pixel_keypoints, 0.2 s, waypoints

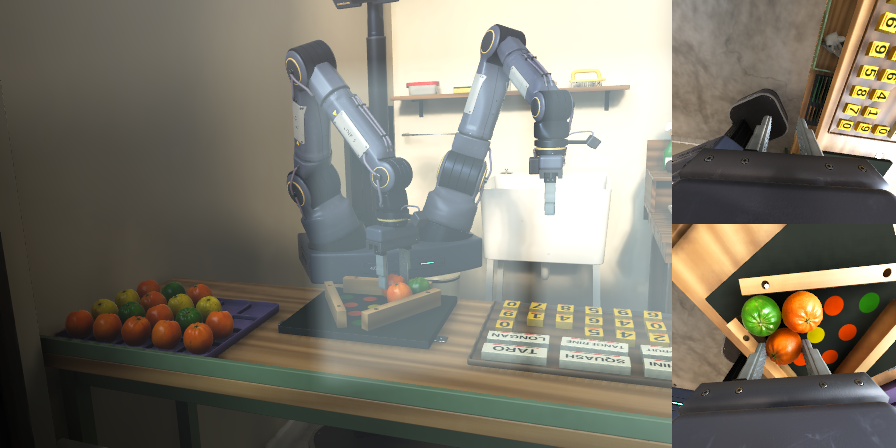R 121 118 1300, 4 98 20, -79 16 -60, 50. L 476 -36 1369, 5 98 20, -30 21 -93, 36. Base. Camera 443, -5 -98 -20

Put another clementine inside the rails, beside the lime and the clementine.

R553499500570575502542588497 L712394500
